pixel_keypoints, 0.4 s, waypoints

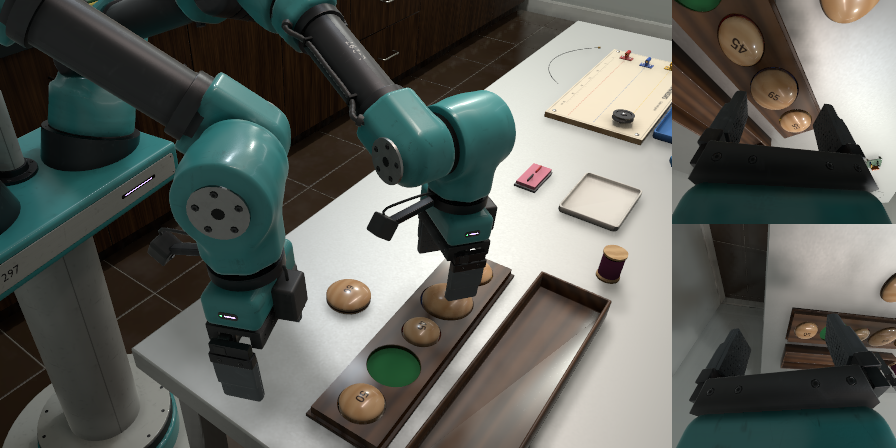R -71 120 625, 8 80 59, 29 -59 76, 94. L 140 52 800, -1 80 60, -26 -58 77, 82. Camera 590, 0 -80 -60

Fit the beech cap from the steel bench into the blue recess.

R408538498 L593347525568436526600510517
